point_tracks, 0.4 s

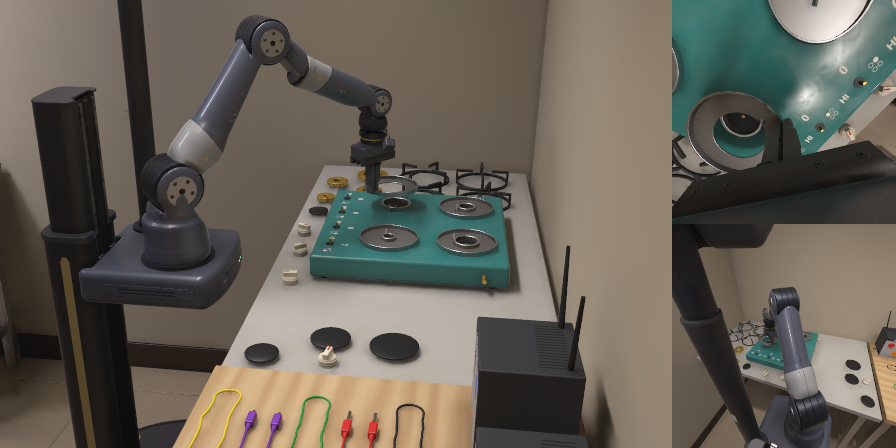R 92 -91 1997, 0 92 38, -75 26 -61, 3. Base. Camera 1650, 0 -92 -38
0: (372.2, 141.2, 1.951)
1: (374.6, 186.0, 2.004)
2: (368.2, 188.1, 1.990)
base: (0.000, 0.000, 0.000)

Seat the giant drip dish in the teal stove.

0: (377.9, 148.4, 1.952)
1: (380.1, 193.1, 2.005)
2: (374.4, 195.0, 1.993)
